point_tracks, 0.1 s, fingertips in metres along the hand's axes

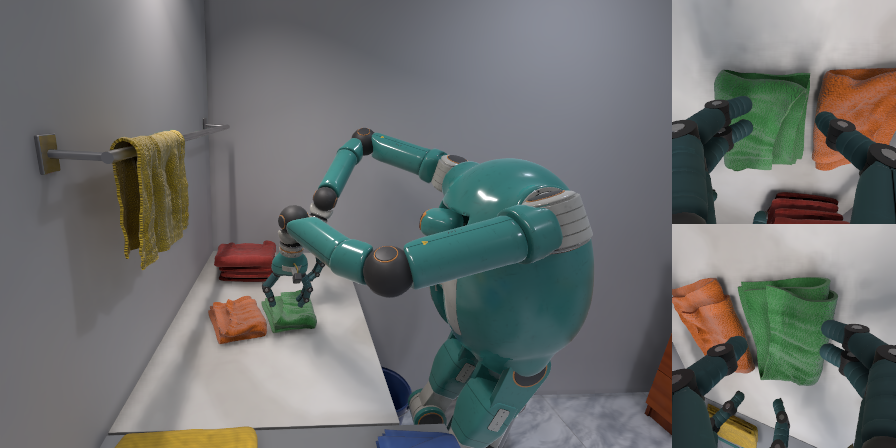R -112 145 1123, -34 94 5, 88 30 36, 64, tips 0 -41 145, 12 40 147, -12 40 146. L -130 202 977, -13 90 41, -95 1 -32, 55, tips 0 37 146, 12 -35 147, -12 -36 147. Base. Camera 1356, 6 -96 -29
0: (311.3, 233.8, 1.117)
1: (285.0, 267.3, 1.108)
2: (310.6, 274.3, 1.138)
3 thumb: (0.000, -0.041, 0.145)
4 index: (0.012, 0.040, 0.147)
5 middle: (-0.012, 0.040, 0.146)
10: (289.3, 260.4, 0.927)
11: (271.4, 300.6, 0.965)
12: (299.7, 298.4, 0.989)
13 thumb: (0.000, 0.037, 0.146)
14 index: (0.012, -0.035, 0.147)
15 middle: (-0.012, -0.036, 0.147)
base: (0.000, 0.000, 0.000)

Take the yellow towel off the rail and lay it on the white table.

0: (314.5, 235.1, 1.114)
1: (288.1, 268.7, 1.105)
2: (313.8, 275.7, 1.136)
3 thumb: (0.000, -0.042, 0.145)
10: (289.8, 258.9, 0.925)
11: (271.3, 299.0, 0.962)
12: (299.6, 297.2, 0.986)
14 index: (0.012, -0.036, 0.147)
